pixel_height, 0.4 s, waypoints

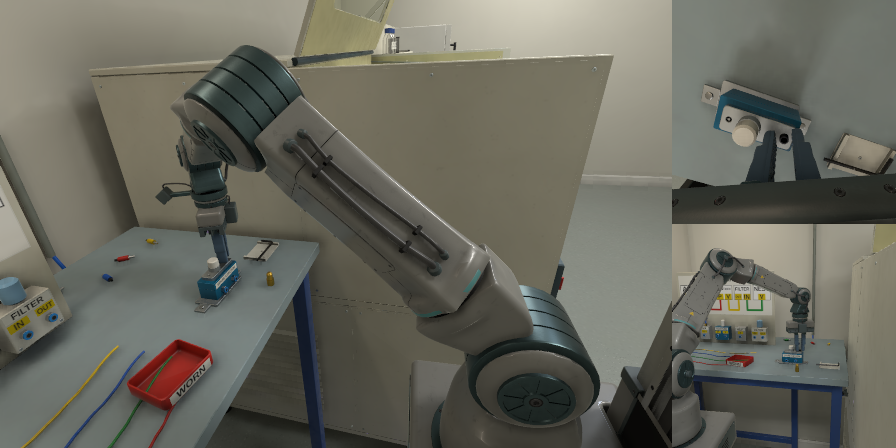R -264 384 659, 0 100 0, -17 0 99, 16. Base. Camera 453, -2 44 90, 100 5 0

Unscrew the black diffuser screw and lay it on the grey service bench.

R222253068500500500484 B500500500
